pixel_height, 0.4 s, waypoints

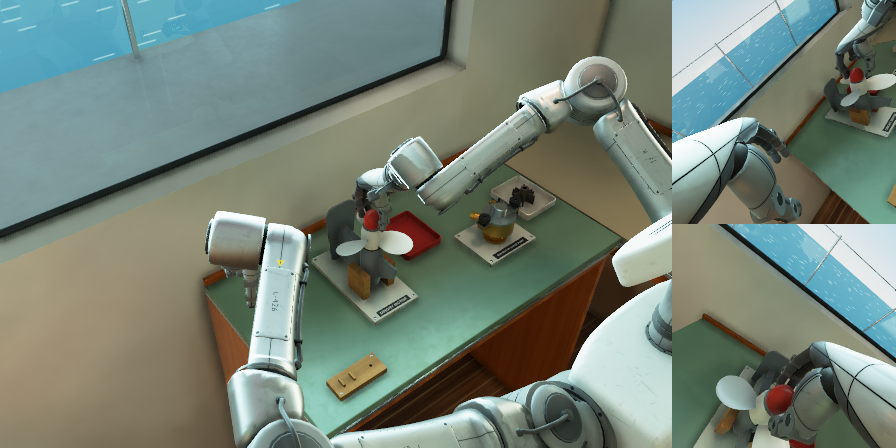R 60 903 1036, 1 100 0, -51 1 86, 43, tips 14 21 134, 26 81 135, 7 81 135, -11 45 69. L -168 821 773, 0 100 0, 28 0 -96, 59, tips 12 -13 134, 26 -89 136, 7 -89 136, -11 -44 71. Camera 1123, -1 66 75, 100 2 0

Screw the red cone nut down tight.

R372217220499405500499t500500500i500500500m500500500r500499502 L248283302500500500501t500500500i500500500m500500500r500500499
